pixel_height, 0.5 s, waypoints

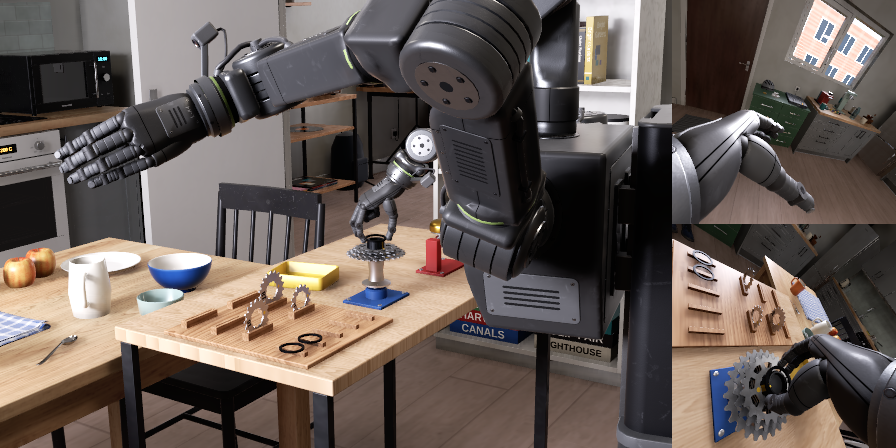R 67 443 1759, -1 99 11, -99 0 -10, 37, tips 13 14 105, 19 64 105, 5 65 105, -9 37 47, -19 35 43. L -258 143 970, -83 45 33, 37 0 93, 81, tips 13 10 103, 18 -89 104, 3 -89 105, -11 -90 102, -24 -88 86. Base. Camera 567, -1 23 97, 100 3 0

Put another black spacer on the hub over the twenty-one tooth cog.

R375236121495500500485t500508499i499496499m500495499r500499500l500500501 L095149425500500500500 B500500500
